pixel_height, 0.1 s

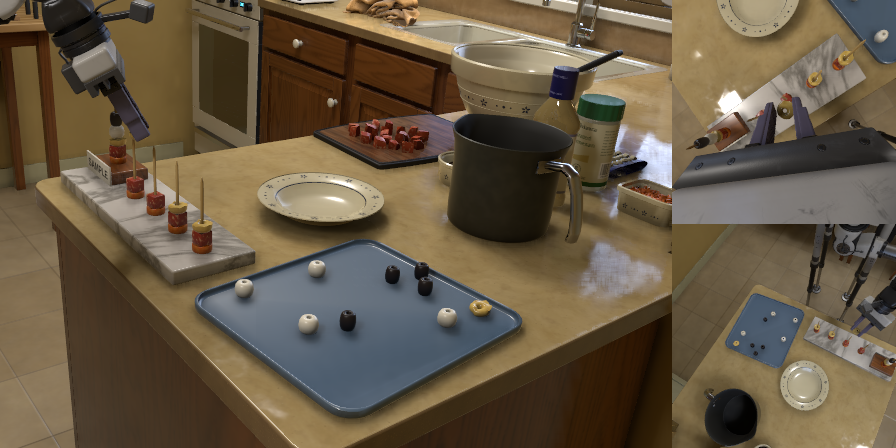R -243 319 986, 46 88 12, 26 0 -96, 24. Camera 466, 3 41 91, 100 -7 0

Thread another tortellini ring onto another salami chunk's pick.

R142126147500500500498
